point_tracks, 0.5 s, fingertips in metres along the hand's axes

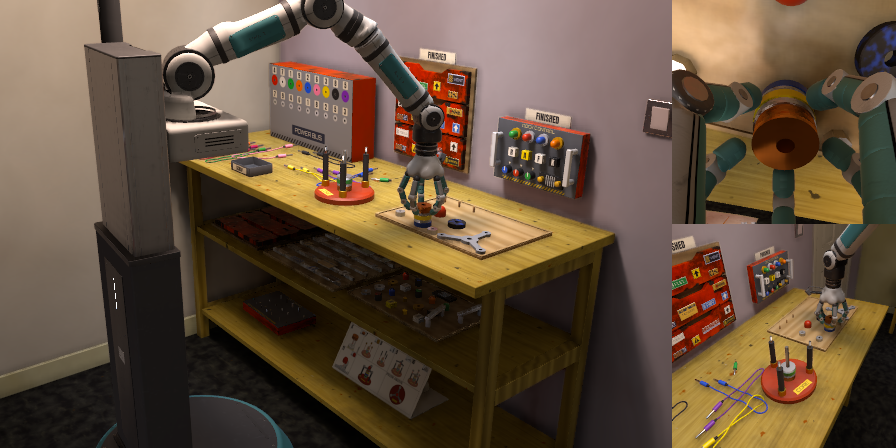R 240 -49 1991, -1 94 34, 2 34 -94, 60, tips 0 -38 147, 37 -12 146, 23 31 147, -23 30 146, -36 -12 146. Base. Camera 704, 1 -94 -35
0: (424.5, 163.3, 1.950)
1: (420.1, 200.8, 2.028)
2: (424.1, 210.1, 1.953)
3 thumb: (0.000, -0.038, 0.147)
4 index: (0.037, -0.012, 0.146)
5 middle: (0.023, 0.031, 0.147)
6 ring: (-0.023, 0.030, 0.146)
7 little: (-0.036, -0.012, 0.146)
base: (0.000, 0.000, 0.000)

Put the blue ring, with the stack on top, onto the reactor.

0: (423.6, 176.0, 1.962)
1: (419.4, 212.8, 2.041)
2: (423.4, 222.5, 1.965)
4 index: (0.036, -0.012, 0.147)
6 ring: (-0.022, 0.030, 0.146)
